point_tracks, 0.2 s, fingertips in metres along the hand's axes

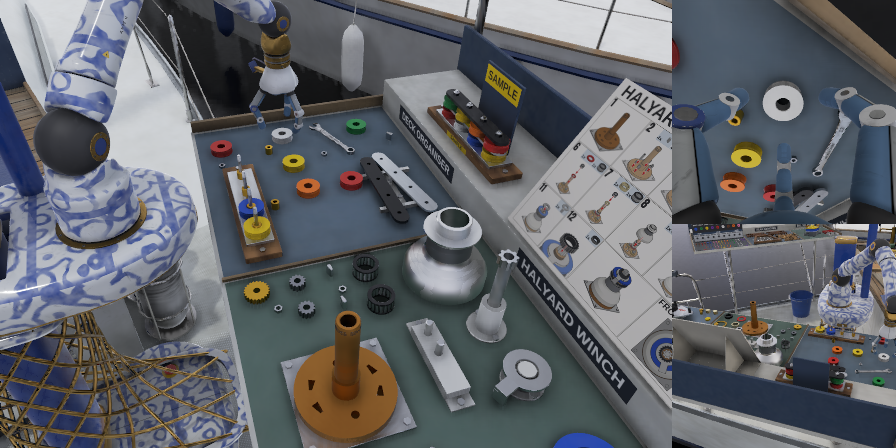R -136 -257 1301, -1 75 66, 95 -19 23, 81, tips 0 -49 147, 42 24 147, -42 25 146. Base. Camera 1577, 1 -75 -66
0: (277.4, 74.8, 1.221)
1: (260.5, 122.9, 1.289)
2: (300.1, 117.0, 1.312)
3 thumb: (0.000, -0.049, 0.147)
4 index: (0.042, 0.024, 0.147)
5 middle: (-0.042, 0.025, 0.146)
base: (0.000, 0.000, 0.000)

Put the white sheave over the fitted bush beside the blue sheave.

0: (277.8, 83.3, 1.235)
1: (262.9, 130.2, 1.303)
2: (298.5, 124.8, 1.325)
3 thumb: (0.000, -0.044, 0.147)
4 index: (0.038, 0.022, 0.147)
5 middle: (-0.039, 0.022, 0.146)
